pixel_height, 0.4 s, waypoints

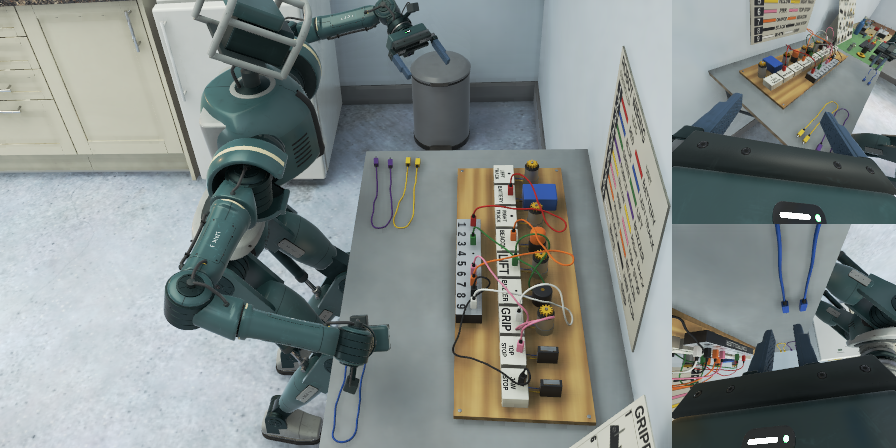R -73 1213 985, 7 72 70, -100 4 5, 27. L 123 1068 1753, 43 39 -81, -88 -1 -47, 110. Base. Camera 1293, -7 67 74, 99 11 0

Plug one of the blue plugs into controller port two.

R365339062506504504500 L426065224
